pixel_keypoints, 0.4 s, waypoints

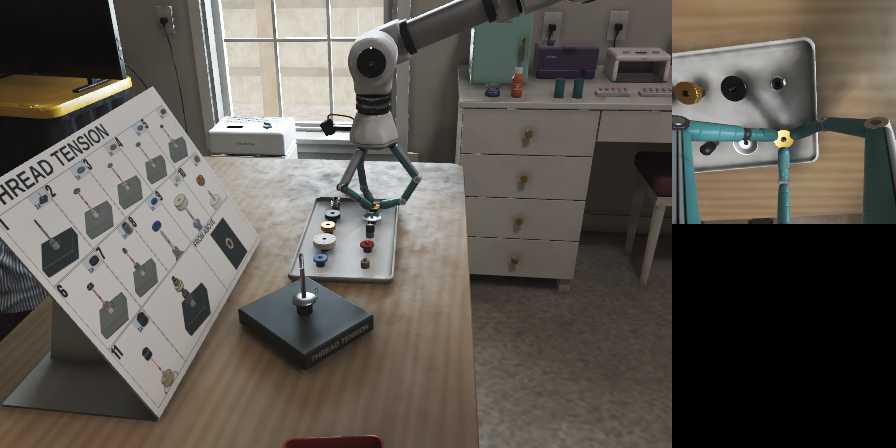R 70 -12 1140, 3 89 45, 68 -35 64, 18, tips 0 -15 165, 14 7 166, -14 8 166. Base. Camera 494, -3 -89 -45

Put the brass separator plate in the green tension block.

R536388495532483499540477491t500501500i496499499m503499499 B500500500
